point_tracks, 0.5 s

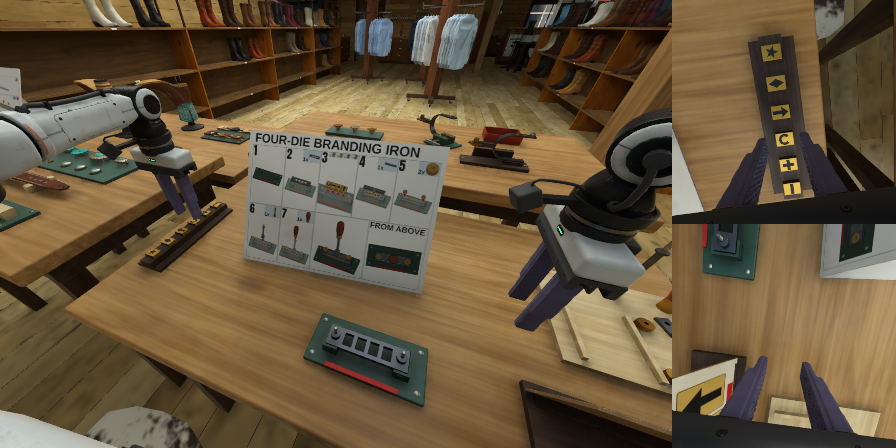R 297 131 386, 0 78 63, 35 -59 73, 45. L -388 -34 638, 0 78 63, -94 -21 26, 44. Base. Head 18 39. Camera 443, 0 -78 -63
0: (567.7, 252.5, 0.310)
1: (526.8, 324.1, 0.362)
2: (518.2, 289.5, 0.409)
10: (167.0, 167.8, 0.562)
11: (177.5, 207.5, 0.646)
12: (196.7, 212.3, 0.630)
base: (0.000, 0.000, 0.000)
head: (0.314, 0.680)

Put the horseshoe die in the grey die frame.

0: (567.6, 252.5, 0.310)
1: (526.8, 324.1, 0.362)
2: (518.1, 289.5, 0.409)
10: (171.6, 175.0, 0.577)
11: (181.3, 212.9, 0.661)
12: (200.0, 217.8, 0.644)
